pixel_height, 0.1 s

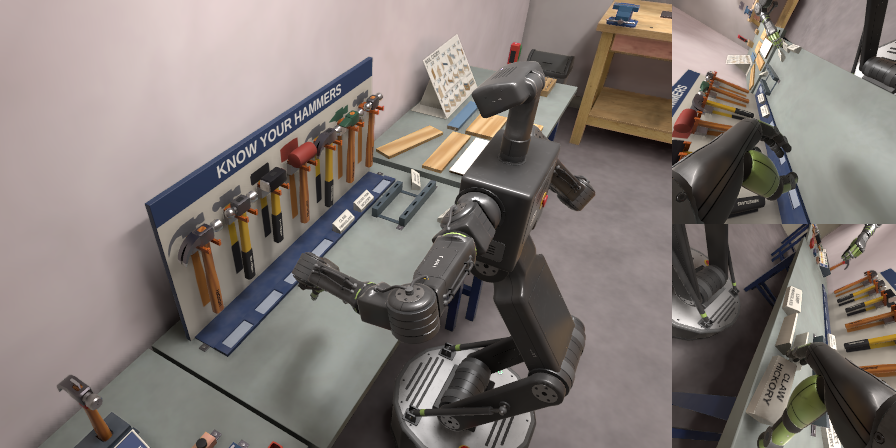R 516 1156 1578, -29 92 27, -69 -1 -72, 96, tips 15 -18 120, 21 112 122, 4 113 122, -12 113 118, -27 108 100. L -63 986 954, -29 94 18, -53 0 -85, 29, tips 15 -25 124, 24 -69 125, 6 -69 125, -9 -40 66, -21 -39 59. Base. Camera 1186, -1 62 78, 100 2 0

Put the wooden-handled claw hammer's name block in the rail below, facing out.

R477202021500500500500t500500499i499504498m500500500r500500500l499502498 L319290200500500500499t500501500m500500500r500500500l500500500 B500500500
